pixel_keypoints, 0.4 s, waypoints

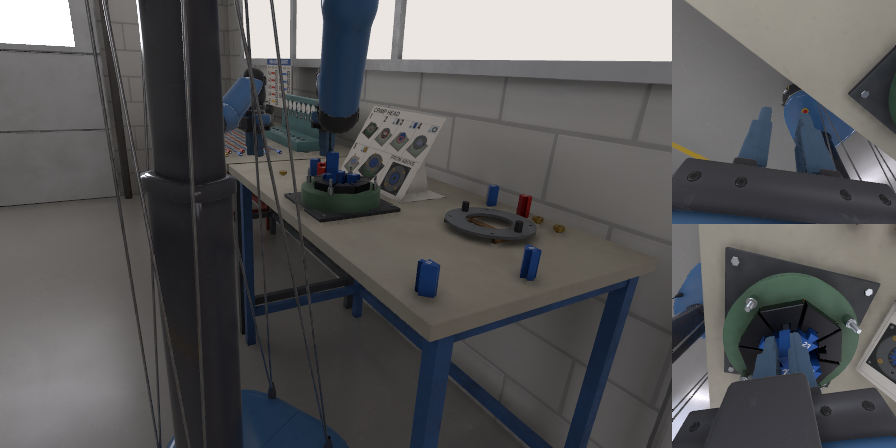R -29 -223 1335, -4 94 34, 64 -24 73, 14. L -264 -235 1411, -4 94 34, 81 23 -54, 28. Base. Camera 402, 4 -94 -34

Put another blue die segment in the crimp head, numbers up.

R491340504487399507492398502 L418336500 B500500500
